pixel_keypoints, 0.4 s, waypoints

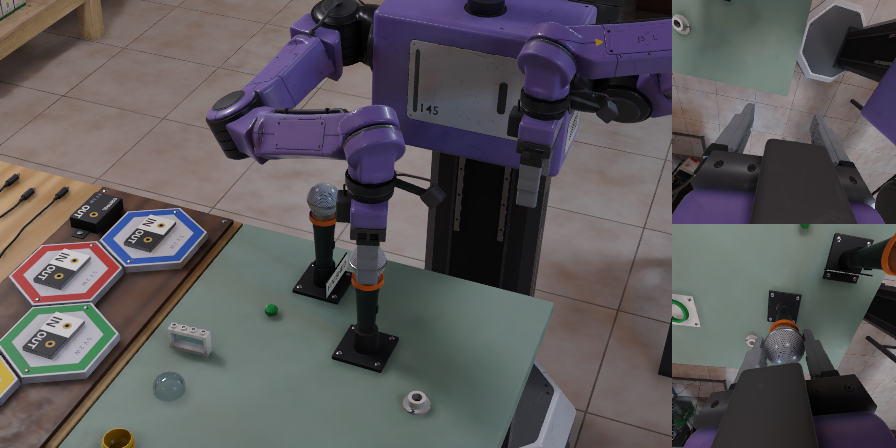R 47 55 1540, 0 81 59, 8 -59 81, 52. L 294 -62 1597, -1 81 59, 35 -55 76, 80. Camera 1118, 0 -81 -59

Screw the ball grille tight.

R533454500523576502540536497 L705331500
